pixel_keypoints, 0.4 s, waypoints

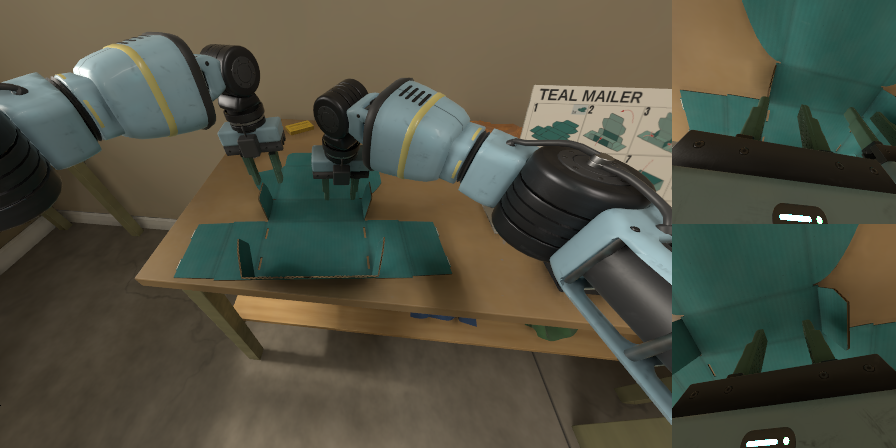R 9 -70 571, 0 55 84, 100 -2 2, 48. L -150 -103 547, 10 68 72, 100 -8 -6, 40. Base. Head 0 48. Camera 438, 0 -67 -74

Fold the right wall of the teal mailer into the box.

R531344420511433396541432396 L409349511437427511410428503 B500500500
